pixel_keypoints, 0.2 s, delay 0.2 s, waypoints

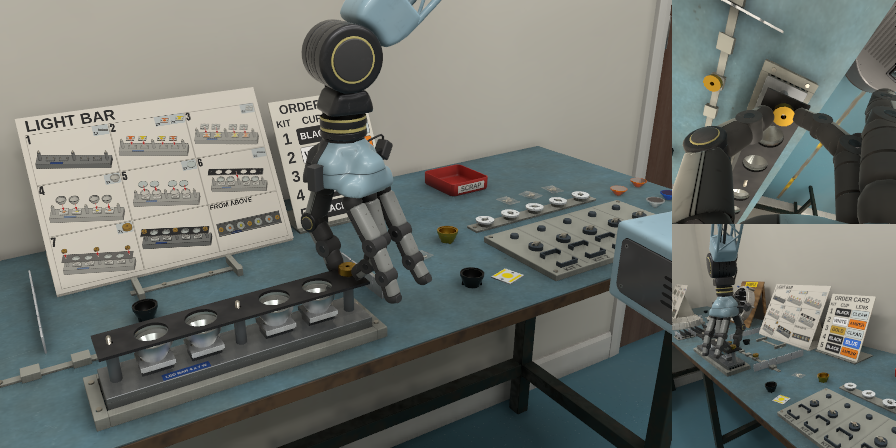R 16 51 907, 3 92 38, 76 23 -61, 20, tips 0 -24 175, 30 103 173, 0 20 178, -30 98 176. Base. Camera 1308, -4 -92 -39

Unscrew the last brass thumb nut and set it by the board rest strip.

R508428500501553486520550515t500511496i500507496m500480492r500500500 B500500500
